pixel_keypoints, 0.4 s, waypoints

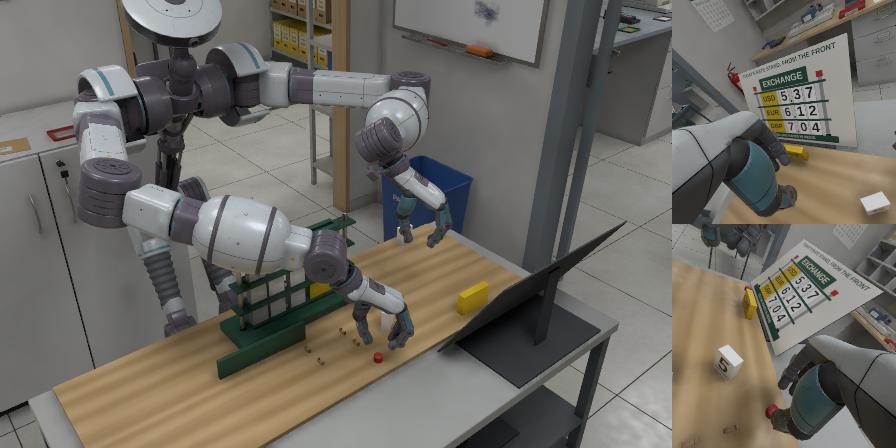R 96 245 1382, 0 86 51, 100 2 -3, 32, tips 21 32 153, 29 84 155, 5 84 154. L 197 31 1491, -3 87 50, -98 -12 14, 32, tips 21 -31 153, 30 -84 155, 6 -84 155. Base. Camera 988, 0 -86 -51

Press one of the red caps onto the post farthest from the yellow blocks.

R544606504532672504553673504t500499500 L634468526617534521641532530t500500500i500500500m500500500
